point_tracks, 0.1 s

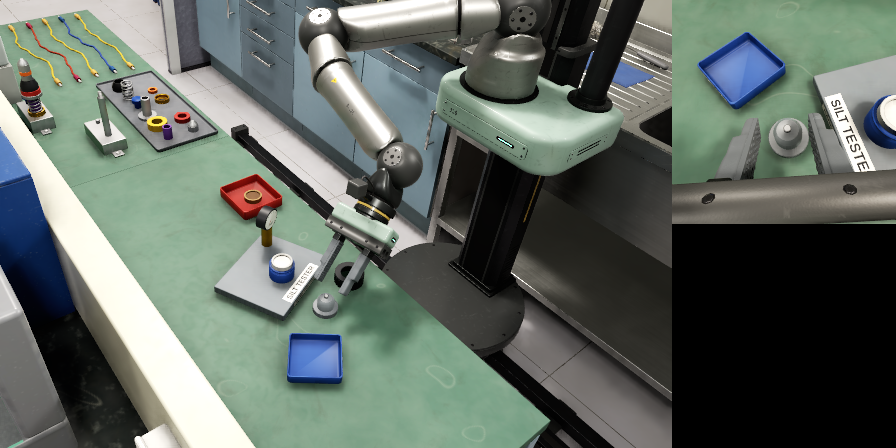R -5 94 983, -50 86 -6, -80 -43 42, 40. Camera 768, 7 -76 -65
0: (368.2, 217.1, 0.991)
1: (346.9, 288.4, 0.970)
2: (317.9, 271.2, 0.996)

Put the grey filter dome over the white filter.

0: (366.0, 220.7, 0.994)
1: (344.6, 291.7, 0.974)
2: (316.1, 274.6, 0.999)
